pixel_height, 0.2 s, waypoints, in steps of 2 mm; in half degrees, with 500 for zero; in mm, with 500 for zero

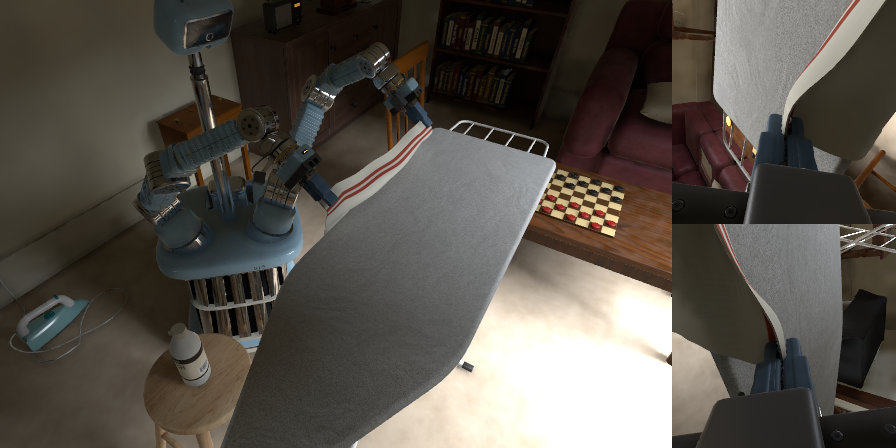R -17 553 716, 67 59 -44, 50 -80 -33, 6. L 247 555 1067, 65 67 -36, -59 75 31, 6. Camera 1521, 0 65 76, 100 0 0

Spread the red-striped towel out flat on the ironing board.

R336210474500500500494 L440135474501500501494
